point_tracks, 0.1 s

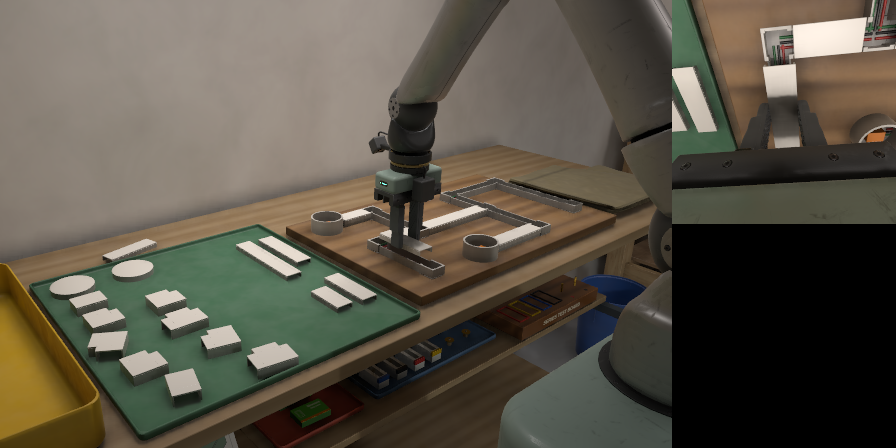R 118 23 1063, -1 93 36, 78 -22 58, 29. Camera 477, 1 -93 -37
0: (408.3, 168.5, 1.020)
1: (394.1, 239.7, 1.049)
2: (414.7, 233.1, 1.078)

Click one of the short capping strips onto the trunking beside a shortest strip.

0: (408.3, 171.1, 1.020)
1: (396.0, 241.5, 1.052)
2: (412.8, 236.0, 1.076)
